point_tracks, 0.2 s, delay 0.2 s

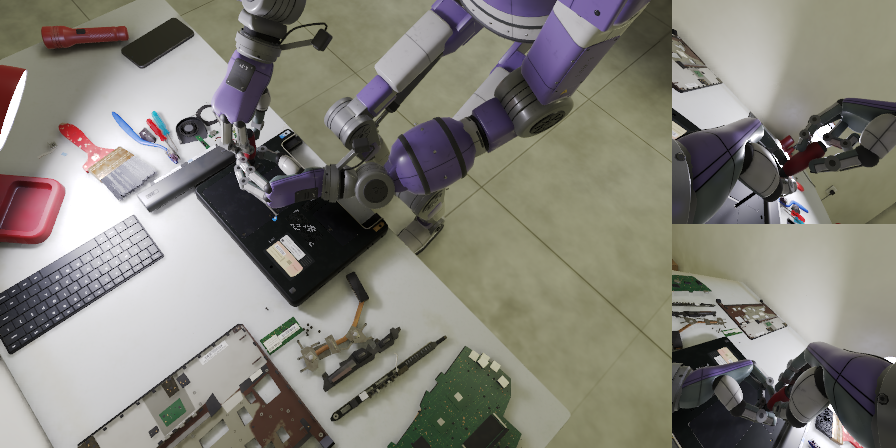R -139 -135 770, -8 49 87, -51 73 -46, 13, tips 14 32 123, 23 59 125, 6 61 124, -10 43 56. L -152 -113 811, -80 -56 24, 60 -67 45, 10, tips 16 -30 125, 21 -54 126, 4 -55 125, -10 -34 100. Base. Camera 788, 8 -45 -89
0: (241.7, 83.7, 0.666)
1: (254.6, 132.6, 0.778)
2: (242.7, 145.8, 0.763)
3: (0.014, 0.032, 0.123)
4: (0.023, 0.059, 0.125)
5: (0.006, 0.061, 0.124)
6: (-0.010, 0.043, 0.056)
10: (300.4, 194.7, 0.783)
11: (251.2, 151.1, 0.818)
12: (239.3, 161.6, 0.805)
13: (0.016, -0.030, 0.125)
14: (0.021, -0.054, 0.126)
15: (0.004, -0.055, 0.125)
16: (-0.010, -0.034, 0.100)
base: (0.000, 0.000, 0.000)

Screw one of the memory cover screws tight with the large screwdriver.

0: (241.6, 85.7, 0.668)
1: (254.1, 139.3, 0.775)
2: (241.9, 141.9, 0.770)
3: (0.018, 0.057, 0.113)
4: (0.022, 0.048, 0.121)
5: (0.006, 0.047, 0.118)
10: (300.3, 194.9, 0.783)
11: (251.1, 151.2, 0.818)
12: (239.2, 161.9, 0.805)
